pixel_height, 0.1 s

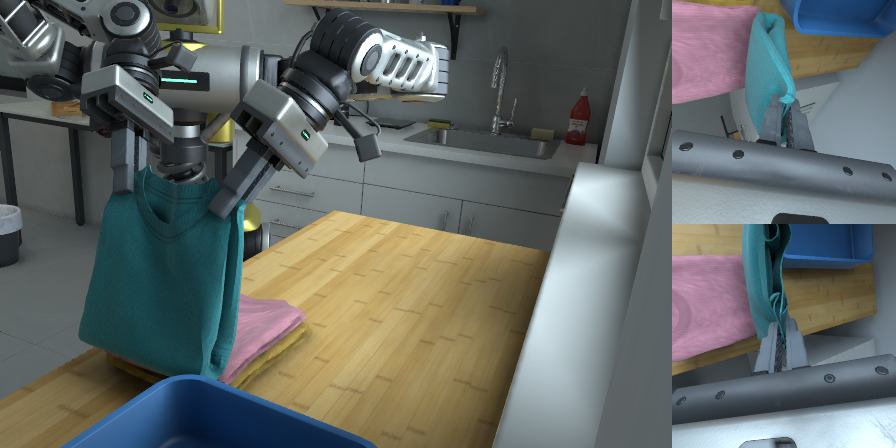R -221 174 622, 15 78 -61, -34 -54 -77, 7. L -101 174 563, -54 79 -30, -34 -53 -78, 7. Base. Camera 386, 2 31 95, 100 -6 0

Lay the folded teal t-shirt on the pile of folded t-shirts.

R137191202497500502499 L234212202497500501497 B500500500
